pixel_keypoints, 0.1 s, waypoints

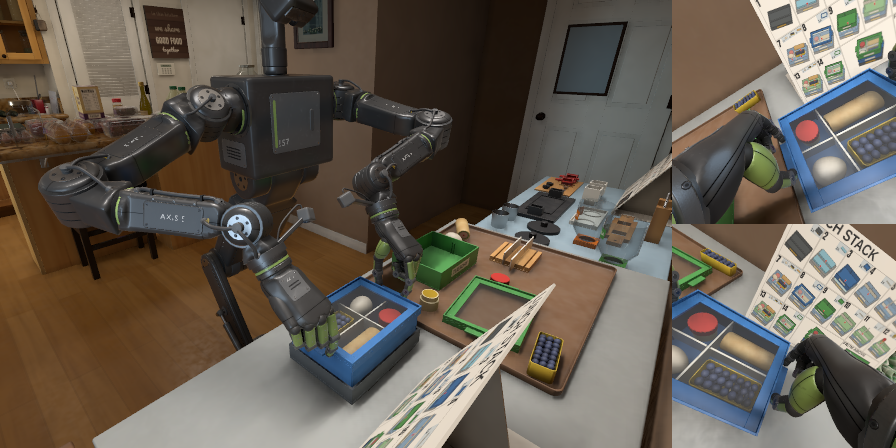R -33 191 608, 8 84 53, 72 32 -61, 30, tips 12 16 124, 14 78 125, 6 44 73, -10 40 65, -22 39 58. L 113 129 750, -15 94 30, -73 -31 61, 29, tips 12 -16 124, 14 -78 125, 7 -44 73, -10 -41 65, -21 -40 58. Base. Camera 512, 0 -92 -40

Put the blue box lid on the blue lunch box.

R471589506469658508492683503t503499500i501500500m500500500r500500500l501500499 L565512500542586502564603497t503500500i501500500m500500500r500500498l500500500 B500500500
